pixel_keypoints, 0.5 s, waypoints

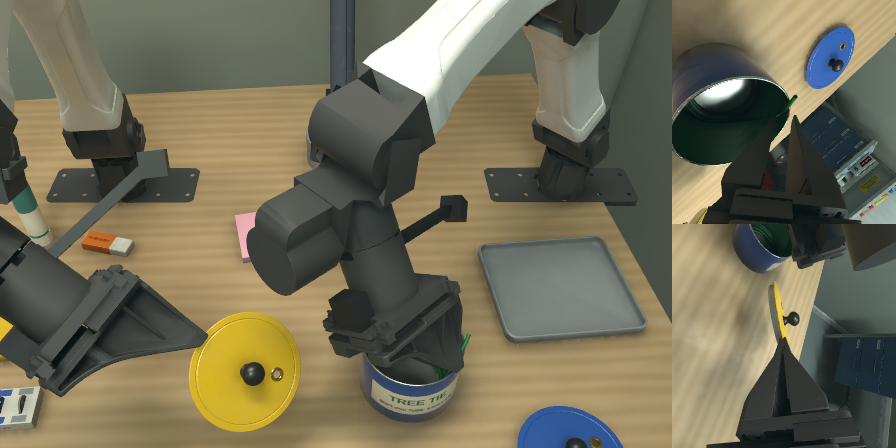R -119 91 530, 70 64 32, 46 -7 -88, 0. L 104 124 595, 33 90 27, 63 1 -78, 18. Camera 1442, 0 -70 -71

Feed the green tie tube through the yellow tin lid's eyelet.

R238527500355661496359663504 L582535498636714494603699503
